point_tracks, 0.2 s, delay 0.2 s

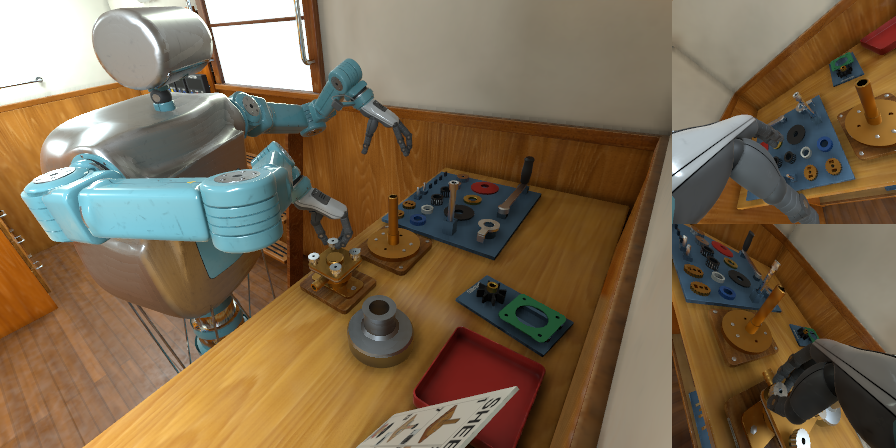R -6 39 793, 9 84 53, 97 6 -25, 15, tips 16 30 123, 24 60 125, 5 60 125. L 137 -204 959, 9 84 53, -94 -9 31, 96, tips 15 12 123, 21 -106 124, 4 -106 125. Base. Camera 1397, -9 -84 -54
0: (327.0, 193.3, 0.729)
1: (324.9, 239.2, 0.797)
2: (339.6, 240.3, 0.789)
3: (0.016, 0.030, 0.123)
4: (0.024, 0.060, 0.125)
5: (0.005, 0.060, 0.125)
10: (383.4, 105.8, 0.895)
11: (364.0, 149.3, 0.977)
12: (405.2, 150.4, 0.941)
13: (0.015, 0.012, 0.123)
14: (0.021, -0.106, 0.124)
15: (0.004, -0.106, 0.125)
base: (0.000, 0.000, 0.000)

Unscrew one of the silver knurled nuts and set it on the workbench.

0: (326.2, 193.4, 0.730)
1: (328.1, 241.5, 0.788)
2: (334.9, 238.0, 0.798)
3: (0.015, 0.057, 0.112)
4: (0.021, 0.046, 0.119)
5: (0.005, 0.047, 0.118)
10: (383.3, 105.8, 0.895)
11: (363.9, 149.3, 0.977)
12: (405.2, 150.4, 0.941)
